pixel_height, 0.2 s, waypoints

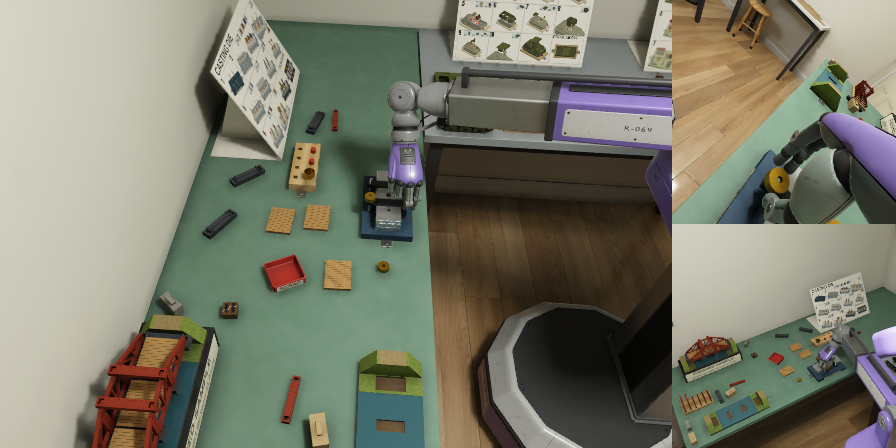R 186 898 876, 0 100 0, 5 0 -100, 30, tips 15 25 122, 23 70 123, 6 70 123, -8 31 78, -18 32 70. Base. Camera 975, 1 75 66, 100 -2 0

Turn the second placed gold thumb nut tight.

R408197077500504500493t500504501i500496501m500494500r500500499l500500500 B500500500
